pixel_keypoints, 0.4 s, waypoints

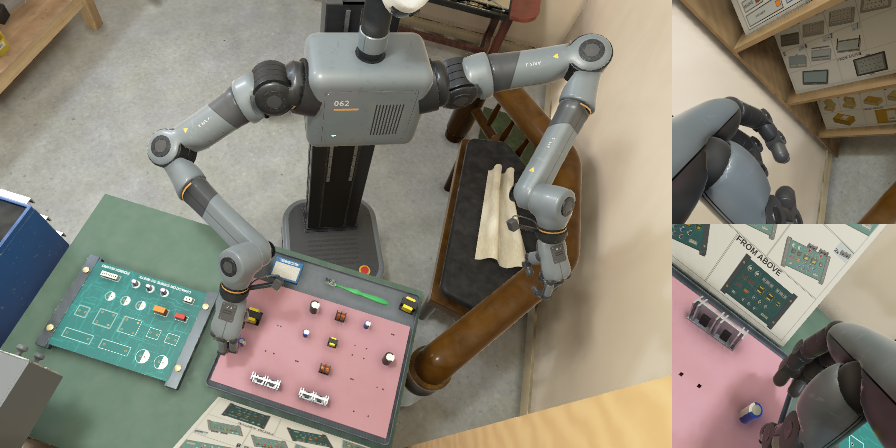R -238 267 1080, -9 49 87, -29 82 -49, 36, tips 17 21 123, 26 73 125, 6 73 125, -13 40 67. L 477 141 1096, -8 50 86, -36 -82 44, 11, tips 17 -28 107, 26 -65 109, 6 -44 75, -13 -40 66. Base. Camera 1164, 8 -49 -87

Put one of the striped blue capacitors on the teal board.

R401650529409659524402685529t500505500i500493500m500493500r500500499 L719553500689574502698595499t500500500i500500500m500500500r500500500 B500500500
